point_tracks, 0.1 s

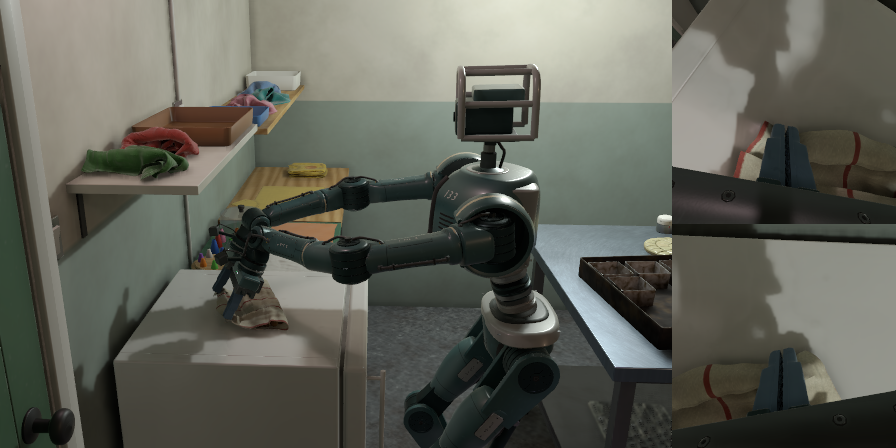R -320 171 1779, -51 85 12, -30 -31 90, 2. L -266 222 1632, -43 89 16, -28 -30 91, 2. Base. Camera 773, 0 -95 -32
0: (238.6, 248.6, 1.765)
1: (217.2, 287.7, 1.770)
2: (216.2, 284.6, 1.789)
10: (247.6, 270.0, 1.613)
11: (227.1, 310.5, 1.642)
12: (228.3, 314.2, 1.622)
base: (0.000, 0.000, 0.000)

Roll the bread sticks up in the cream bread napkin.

0: (240.0, 242.7, 1.761)
1: (220.1, 282.4, 1.768)
2: (219.1, 279.6, 1.786)
10: (249.6, 263.9, 1.611)
11: (229.5, 304.9, 1.639)
12: (230.6, 308.3, 1.621)
